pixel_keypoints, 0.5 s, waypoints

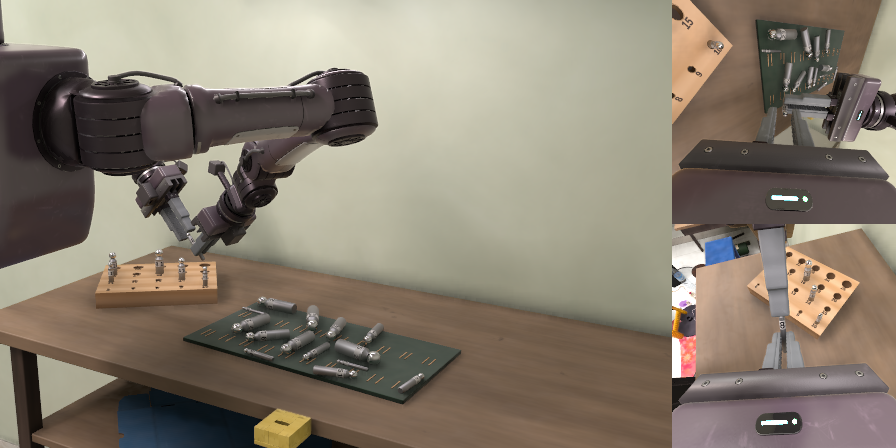R -262 46 1534, -57 56 60, 62 -19 76, 6. L -296 13 1553, 54 81 -24, 57 -56 -60, 20. Base. Camera 586, 2 -97 -25

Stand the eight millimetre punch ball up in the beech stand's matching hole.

R395481500360535501369532498 L326451496361514496351532496 B500500500
